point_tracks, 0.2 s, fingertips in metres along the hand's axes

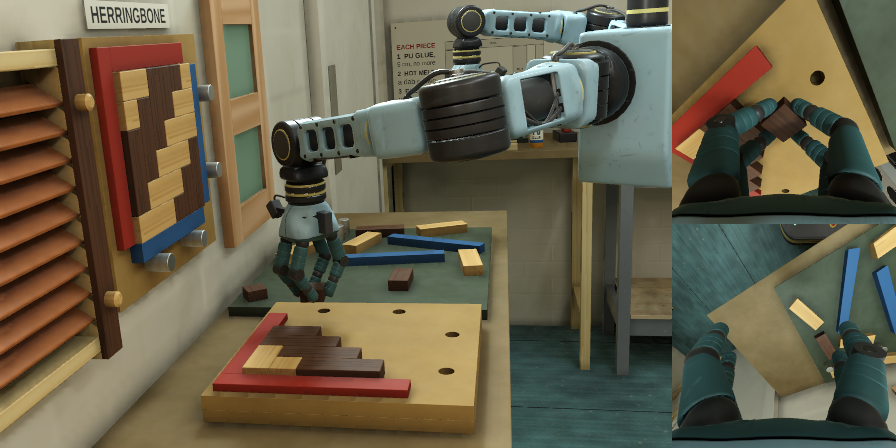R 289 -214 1659, 7 97 24, -64 23 -73, 112, tips 19 -66 131, 19 66 131, -19 66 131, -19 -66 131. L -34 96 1139, 7 97 24, 76 -21 62, 13, tips 19 14 130, 19 -15 130, -19 -15 130, -19 15 130. Base. Camera 462, -7 -97 -24
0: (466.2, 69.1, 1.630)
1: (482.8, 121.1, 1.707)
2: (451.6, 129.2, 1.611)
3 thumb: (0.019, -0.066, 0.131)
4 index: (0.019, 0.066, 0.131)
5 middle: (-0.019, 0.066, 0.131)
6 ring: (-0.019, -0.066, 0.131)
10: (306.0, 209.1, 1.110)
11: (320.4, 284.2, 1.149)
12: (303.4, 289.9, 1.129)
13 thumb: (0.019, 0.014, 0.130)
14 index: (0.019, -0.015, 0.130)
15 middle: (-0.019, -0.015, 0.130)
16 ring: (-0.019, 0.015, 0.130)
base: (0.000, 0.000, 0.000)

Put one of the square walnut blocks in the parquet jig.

10: (296.7, 211.8, 1.097)
11: (308.8, 289.0, 1.131)
12: (297.3, 292.2, 1.121)
13 thumb: (0.018, 0.008, 0.128)
14 index: (0.019, -0.005, 0.126)
15 middle: (-0.019, -0.005, 0.126)
16 ring: (-0.019, 0.004, 0.126)
